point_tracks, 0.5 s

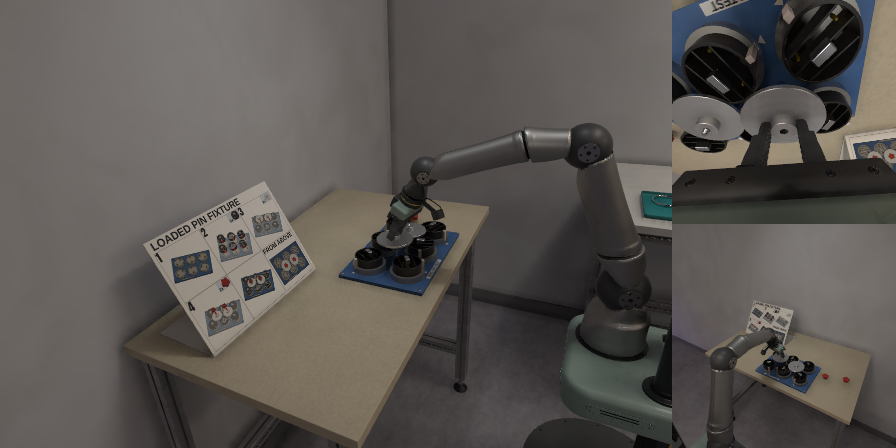R 169 26 1293, -26 72 65, -63 38 -67, 31. Base. Camera 699, -8 -90 -43
0: (409.4, 200.8, 1.216)
1: (398.8, 228.6, 1.311)
2: (389.0, 235.6, 1.276)
base: (0.000, 0.000, 0.000)

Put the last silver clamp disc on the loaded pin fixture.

0: (409.3, 205.0, 1.221)
1: (397.9, 233.1, 1.313)
2: (390.1, 238.8, 1.285)
